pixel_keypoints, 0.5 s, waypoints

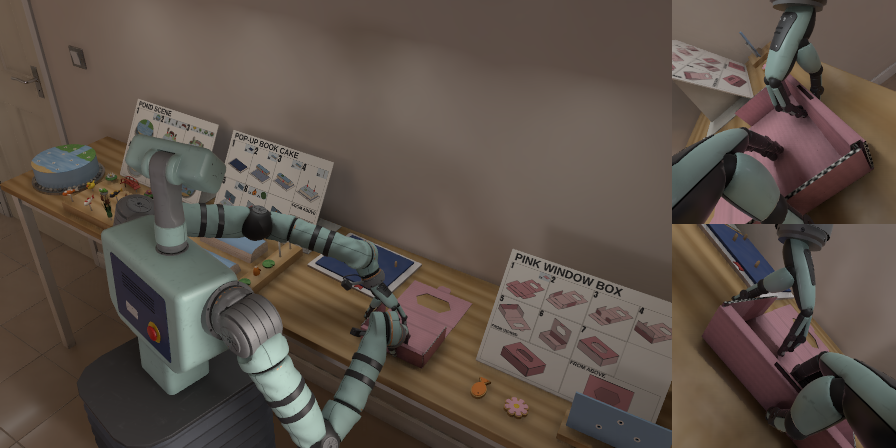R 156 328 1602, 3 81 59, 53 -51 68, 12, tips 13 31 103, 18 56 105, 3 56 104. L 129 267 1689, -10 86 51, -89 -31 34, 81, tips 13 10 103, 17 -89 104, 3 -91 105. Base. Camera 2043, -1 -83 -56

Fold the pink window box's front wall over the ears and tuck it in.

R560639501557693503561685498t502519492i500486496m500494499 L552596503529638502560658504t500500500i500500500m501514503 B500500500
